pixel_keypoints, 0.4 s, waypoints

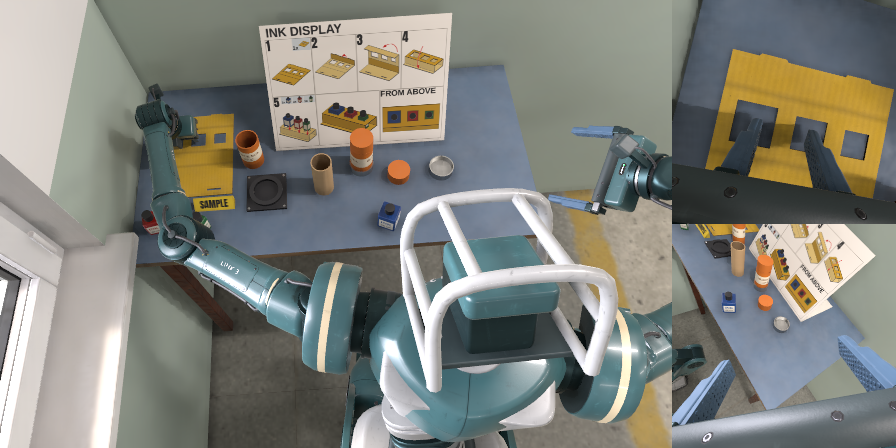R 399 -99 887, -51 -21 84, 31 -95 -5, 110. L -381 -216 1305, 2 5 100, 100 -9 -1, 46. Base. Camera 1094, -4 -43 -90

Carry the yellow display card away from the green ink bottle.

R800425500 L335359509363373508337377508 B500500500
